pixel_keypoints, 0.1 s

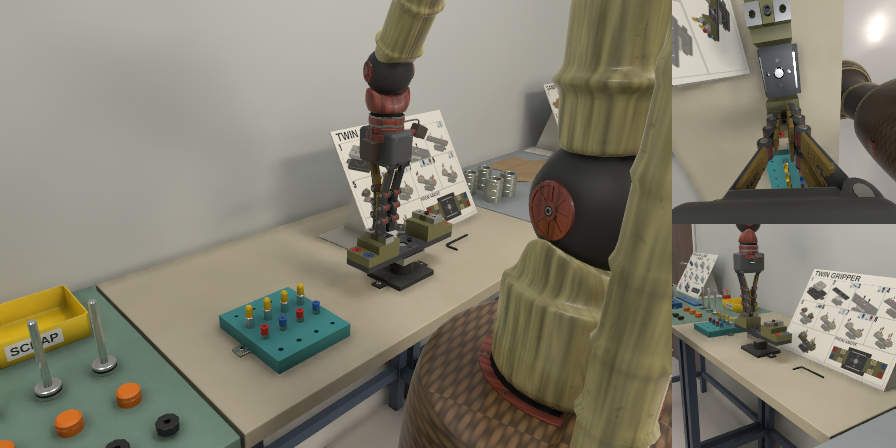R 87 -4 973, -1 92 39, 61 31 -73, 8. Camera 504, 1 -93 -38

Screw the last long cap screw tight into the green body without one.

R548404498545493496546499498
